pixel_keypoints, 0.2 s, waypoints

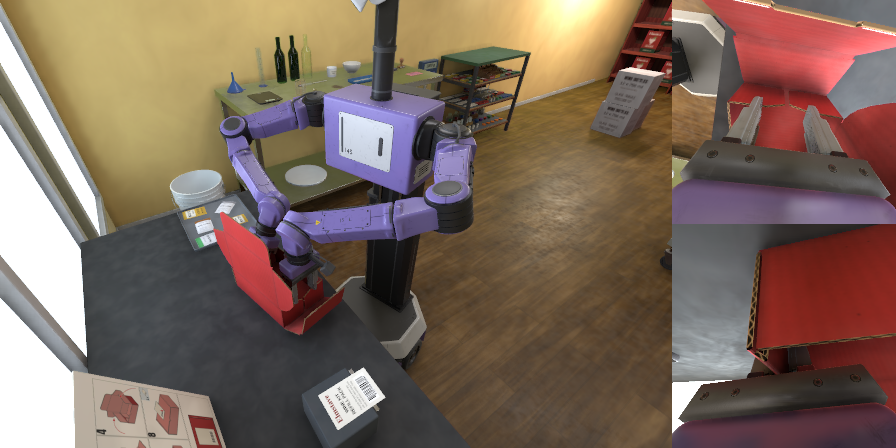R -258 136 1039, -36 89 26, 72 45 -53, 16. L -89 179 891, 1 79 61, -70 44 -56, 56. Base. Camera 763, -2 -80 -61

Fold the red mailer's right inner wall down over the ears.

R429519510414565507418572512 L463552504454614501478587506 B500500499
